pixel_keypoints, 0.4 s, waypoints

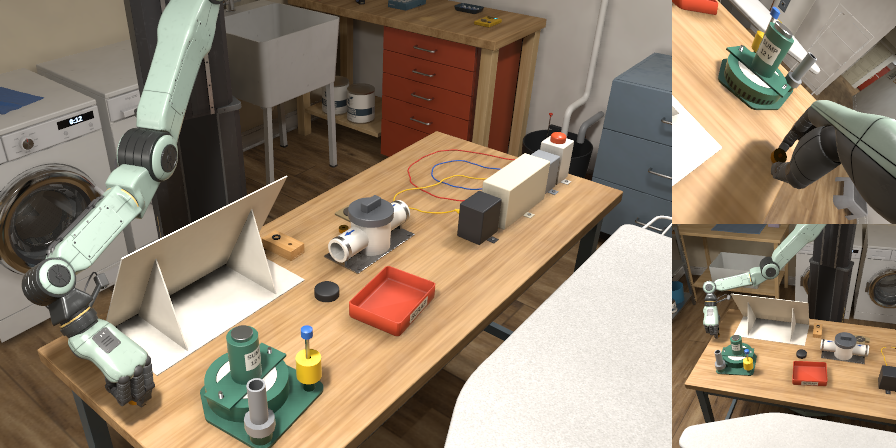R -374 316 1261, 1 85 53, 88 25 -41, 9, tips 19 35 149, 21 74 150, 8 52 80, -14 50 71. Base. Camera 1819, -1 -85 -53

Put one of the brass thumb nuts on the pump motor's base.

R278634469288709469295715471t501513497i502488496m500501496r500501497 B499500500
